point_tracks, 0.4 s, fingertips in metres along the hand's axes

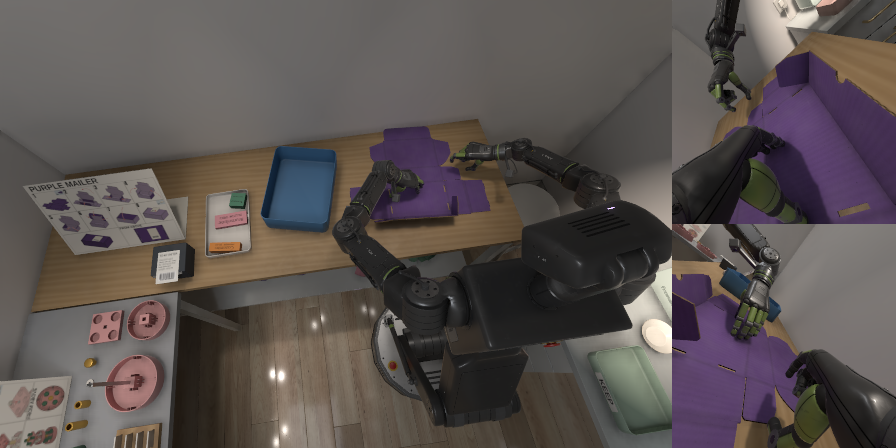R 494 -236 1277, -36 28 89, -90 -37 -24, 40, tips 15 9 115, 15 85 117, 6 43 75, -10 40 66, -22 39 60. L 276 -124 1272, 4 35 93, -98 21 -4, 96, tips 13 9 124, 21 -100 126, 4 -105 124, -12 -102 122, -28 -101 104. Base. Camera 1130, -3 -41 -91
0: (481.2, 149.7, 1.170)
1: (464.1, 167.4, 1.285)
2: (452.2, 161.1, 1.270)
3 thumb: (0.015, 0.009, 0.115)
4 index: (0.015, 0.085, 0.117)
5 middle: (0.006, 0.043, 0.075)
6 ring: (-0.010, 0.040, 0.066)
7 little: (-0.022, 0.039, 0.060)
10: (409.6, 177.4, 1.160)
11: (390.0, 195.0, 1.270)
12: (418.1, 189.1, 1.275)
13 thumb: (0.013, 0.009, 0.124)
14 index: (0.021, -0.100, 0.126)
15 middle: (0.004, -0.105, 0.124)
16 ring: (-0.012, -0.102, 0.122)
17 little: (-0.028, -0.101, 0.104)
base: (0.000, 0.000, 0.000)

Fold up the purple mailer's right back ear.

0: (480.2, 152.8, 1.190)
1: (463.5, 169.9, 1.304)
2: (451.7, 163.8, 1.289)
5 middle: (0.006, 0.044, 0.075)
10: (408.9, 179.8, 1.172)
11: (390.9, 197.0, 1.280)
12: (415.1, 192.1, 1.286)
13 thumb: (0.015, 0.001, 0.126)
14 index: (0.021, -0.099, 0.126)
15 middle: (0.004, -0.102, 0.125)
16 ring: (-0.012, -0.103, 0.122)
